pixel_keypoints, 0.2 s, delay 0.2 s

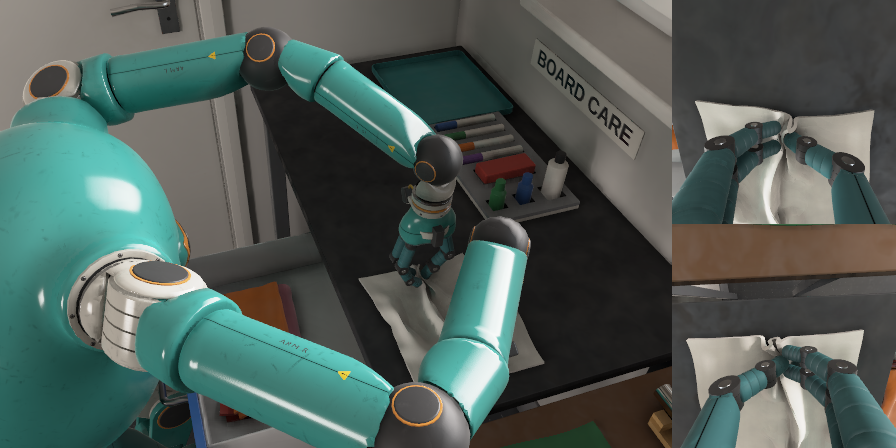R 199 198 961, 0 73 68, -95 21 -22, 0, tips 0 -3 142, 12 6 145, -12 6 145. L 141 82 1092, -1 74 67, 95 -20 23, 2, tips 0 8 142, 12 -11 145, -12 -11 145. Base. Camera 1622, -1 -73 -68

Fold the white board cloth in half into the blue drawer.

R649614494649689497624700492t500482505i500513502m500512502 L591494501588571500578575501t500485492i500514494m500514494
